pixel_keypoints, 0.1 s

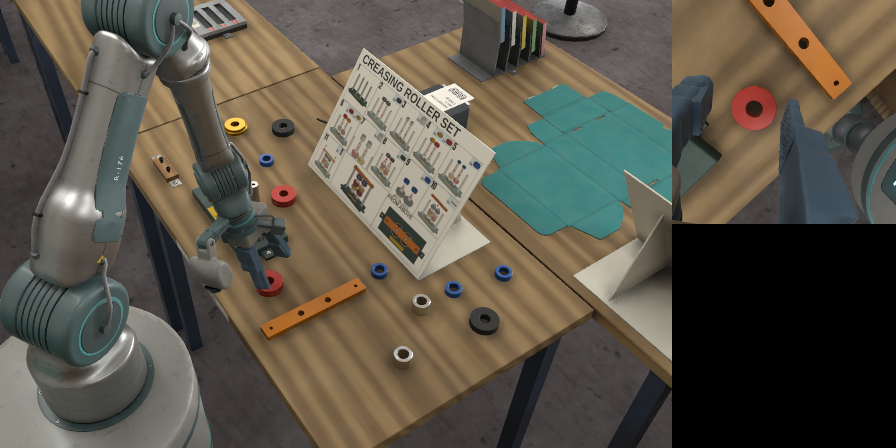R -139 107 1369, 23 77 60, -45 63 -63, 68. Base. Camera 1111, 0 -70 -71

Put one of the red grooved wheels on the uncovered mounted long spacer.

R407511500438559500414605500 B500500500
